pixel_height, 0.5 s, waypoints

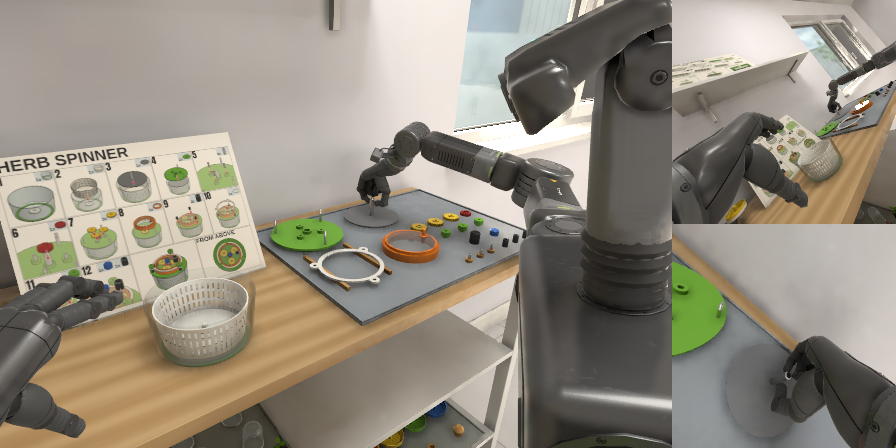R 107 424 1093, 0 100 0, -66 0 75, 10, tips 17 28 107, 18 62 108, 7 44 74, -10 40 66, -21 39 60. L -225 286 324, 12 64 76, -10 76 -64, 96, tips 15 12 123, 21 -106 124, 4 -106 125, -13 -107 122, -28 -104 102. Base. Camera 467, 1 40 92, 100 -2 0

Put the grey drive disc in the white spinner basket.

R371205041500500500490t500505498i501492499m500500500r500500499l499500499 L089358181 B500500500
